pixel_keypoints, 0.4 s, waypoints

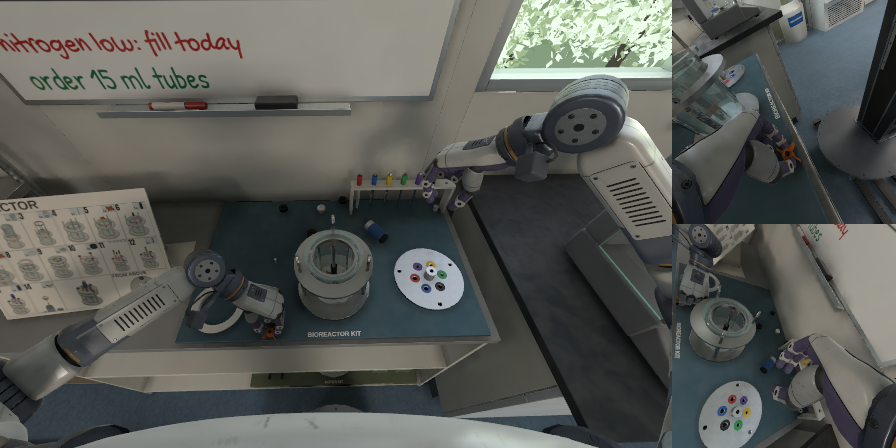R 204 -47 489, 0 64 77, -77 -49 41, 25, tips 15 27 124, 24 67 125, 6 67 125, -10 40 66, -22 39 60. L -155 253 609, 0 82 58, -100 0 0, 6, tips 15 -30 124, 16 -59 126, 7 -44 65, -10 -41 58, -22 -41 53. Base. Head 0 50. Camera 1438, 0 -64 -77

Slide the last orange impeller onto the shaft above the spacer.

Rt500500500i500500500m500501500r500500500l501500499 L419567330425630350434630350t501492498i501507498m500500500r500500500l500500501 B500500500
